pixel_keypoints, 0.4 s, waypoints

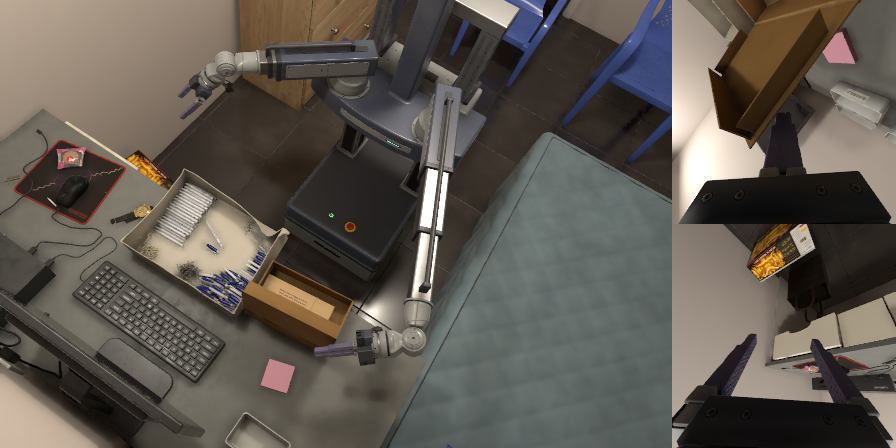R -518 -401 1752, -73 41 55, 18 89 -42, 80. L -42 325 1315, -99 12 6, 14 94 32, 0. Camera 2252, 13 -45 -88

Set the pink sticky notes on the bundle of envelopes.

R368292500 L511714492466723507465712510
